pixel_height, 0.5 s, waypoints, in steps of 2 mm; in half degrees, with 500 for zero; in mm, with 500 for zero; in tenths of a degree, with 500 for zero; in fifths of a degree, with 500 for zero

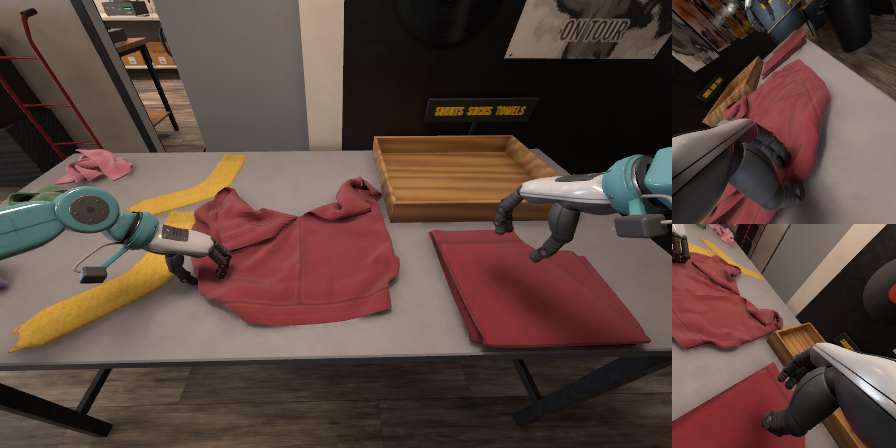R 288 297 284, 0 100 0, -33 0 94, 46, tips 15 16 125, 21 77 126, 4 77 125. L -264 441 321, 0 100 0, -93 0 -38, 35, tips 16 -21 124, 21 -72 125, 4 -71 125. Base. Head 0 43. Camera 1277, 0 68 73, 100 0 0

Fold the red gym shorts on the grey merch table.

R519239490500500500501t500500500i500500500m500501500 L205276416499500501486t499494500i500507500m500509500 B500500500
